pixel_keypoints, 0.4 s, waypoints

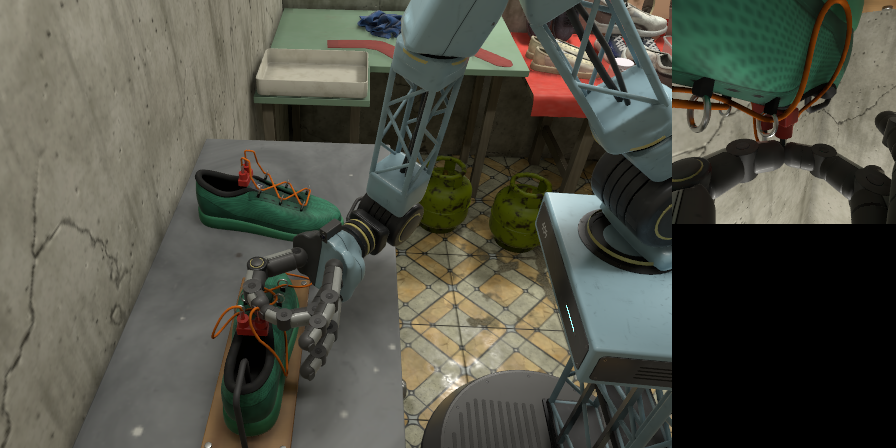R -100 116 711, -67 48 -56, 74 45 -50, 0, tips 0 -11 159, 30 95 176, 0 8 162, -30 95 176. Camera 701, 1 -76 -65

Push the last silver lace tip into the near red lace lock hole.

R486566509420629511432644508t500523481i500500501m500464468r500500499
